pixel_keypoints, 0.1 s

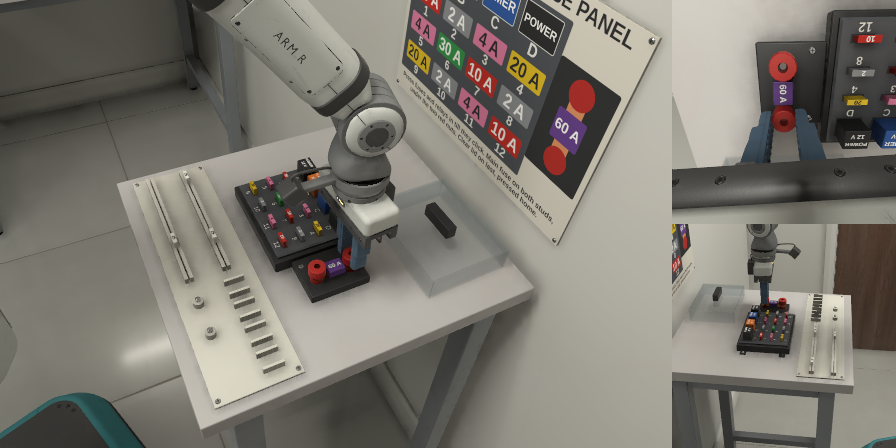R 22 37 768, -5 68 73, -51 -65 57, 21. Camera 626, 5 -68 -73

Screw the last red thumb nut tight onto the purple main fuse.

R522444500528558499502524500
